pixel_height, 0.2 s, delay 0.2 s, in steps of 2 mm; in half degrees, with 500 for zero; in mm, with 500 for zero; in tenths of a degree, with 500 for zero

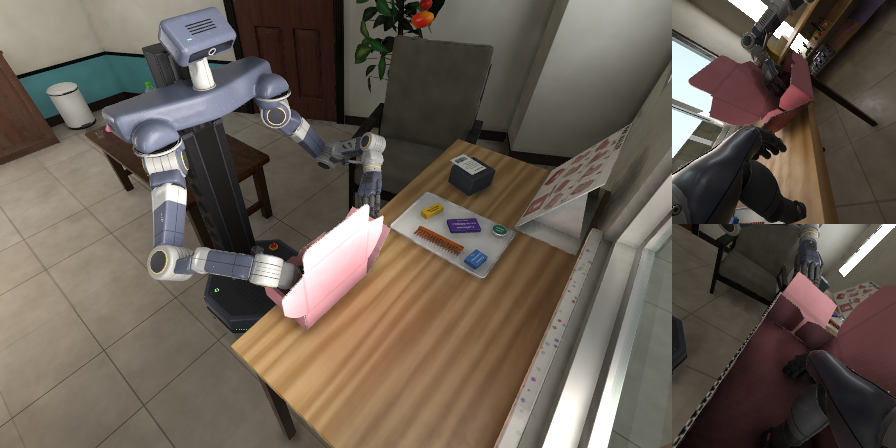R -94 825 571, 1 100 0, 75 -1 66, 84, tips 15 -4 124, 21 96 126, 4 95 125, -12 98 122, -27 96 106. L 100 790 855, 23 91 -33, 39 23 89, 76, tips 15 -1 124, 21 -90 126, 4 -94 125, -12 -94 122, -28 -96 106. Base. Camera 1621, -2 70 71, 100 2 0

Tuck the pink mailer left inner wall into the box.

R309291393500501501499t500501500i500500500m499502500r500500500l500501499 L370219424464503491480t500489500i500508500m500511500r500512500l500512502 B500500500
